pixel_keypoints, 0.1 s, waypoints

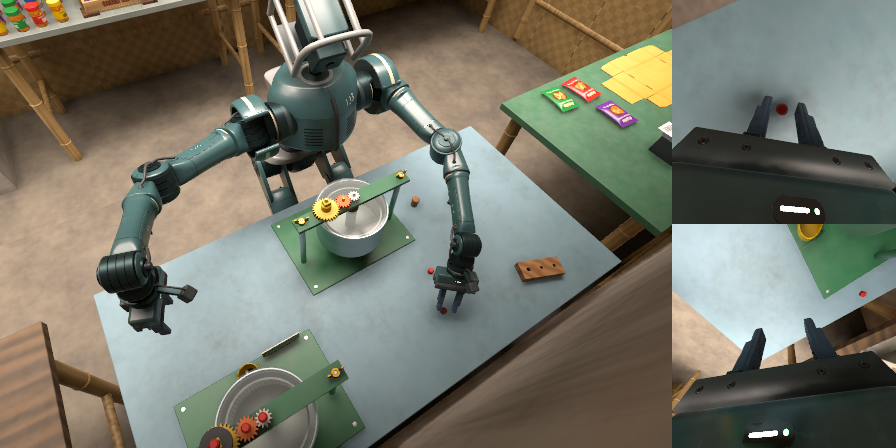R -359 193 786, -5 55 83, 17 83 -53, 55. L 322 240 1083, -12 88 46, -99 -15 4, 33. Base. Camera 1061, 5 -55 -84

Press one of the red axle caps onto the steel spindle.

R309601500331608502329663498 L619574510600623509615626509 B500500500
